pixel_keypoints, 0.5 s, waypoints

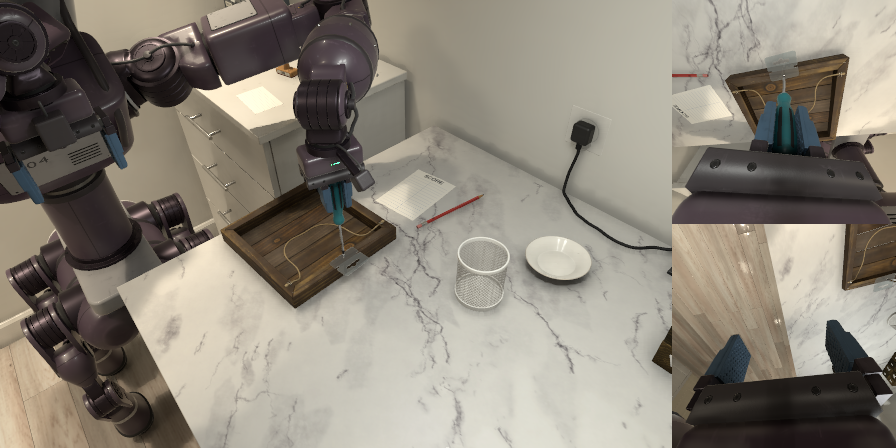R -327 -66 633, 10 75 66, 81 -45 39, 94. L 0 -43 843, 11 75 65, -94 29 -18, 22. Camera 694, -10 -75 -66

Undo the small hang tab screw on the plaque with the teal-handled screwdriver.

R193289500 L491372503494464509505463499
